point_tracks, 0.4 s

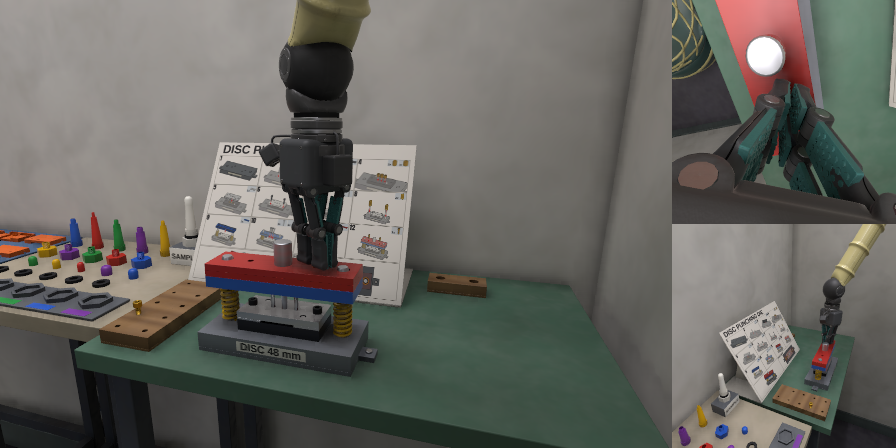R -25 37 550, -1 97 24, 73 -16 67, 3. Base. Camera 1114, 0 -97 -24
0: (315.8, 159.8, 0.521)
1: (309.3, 253.1, 0.542)
2: (322.6, 249.5, 0.558)
base: (0.000, 0.000, 0.000)

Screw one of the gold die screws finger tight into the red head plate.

0: (314.0, 162.6, 0.522)
1: (307.5, 253.5, 0.552)
2: (322.3, 254.4, 0.548)
